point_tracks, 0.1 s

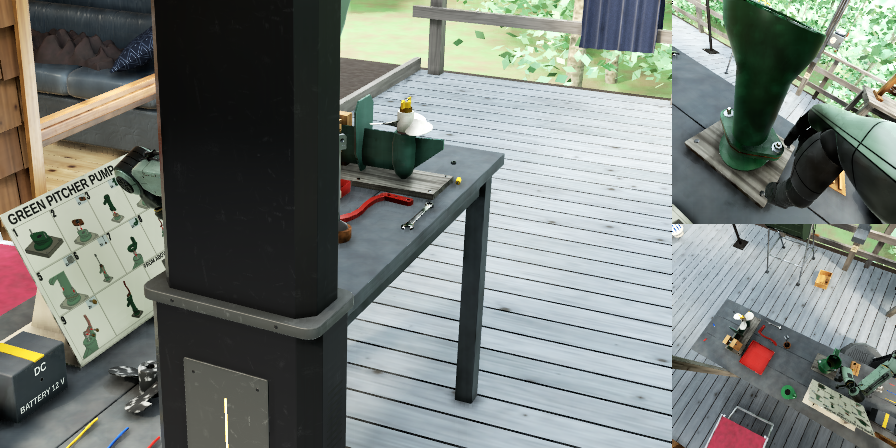R -220 92 2089, 5 81 59, 96 12 -24, 46, tips 18 11 147, 19 100 148, 8 52 89, -13 48 80. Base. Camera 1761, 1 -92 -38
0: (212.5, 220.4, 2.018)
1: (203.8, 268.8, 2.097)
2: (236.1, 273.2, 2.081)
3: (0.018, 0.011, 0.147)
4: (0.019, 0.100, 0.148)
5: (0.008, 0.052, 0.089)
6: (-0.013, 0.048, 0.080)
base: (0.000, 0.000, 0.000)

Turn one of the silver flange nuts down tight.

0: (216.4, 215.7, 2.039)
1: (207.7, 263.9, 2.118)
2: (239.6, 268.1, 2.102)
3: (0.020, 0.011, 0.147)
5: (0.007, 0.052, 0.089)
